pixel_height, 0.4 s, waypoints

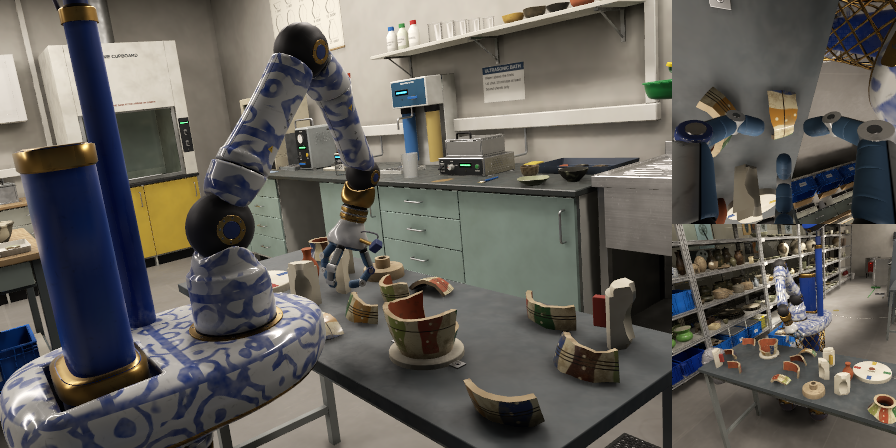R -45 380 1199, -34 94 -6, -93 -34 -14, 47, tips 0 -32 133, 27 16 132, -27 16 133. Base. Camera 499, -3 20 98, 99 13 0

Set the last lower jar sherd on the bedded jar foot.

R314290100491443526501t500500501i500500500m500500500 B500500500
